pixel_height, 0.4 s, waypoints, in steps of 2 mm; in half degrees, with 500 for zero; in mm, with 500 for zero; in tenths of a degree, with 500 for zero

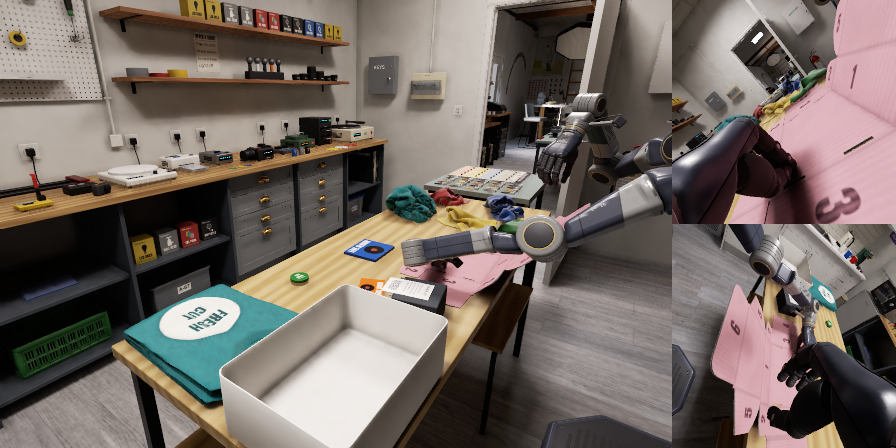R 663 258 1108, 3 100 5, -86 5 -51, 34, tips 15 22 124, 21 71 125, 4 71 125, -13 72 122, -27 74 109. L 327 522 1079, 27 86 44, -47 52 -71, 0, tips 15 -48 121, 23 -52 126, 4 -49 123, -12 -47 122, -28 -49 110. Base. Camera 1336, 0 33 94, 100 1 0

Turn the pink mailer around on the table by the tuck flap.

R564179542511468492499t500500500i500499500m500499500r500500500l500500500 L441270399497500500501t501501501i499507497m500500501r500500500l500500500 B500500500
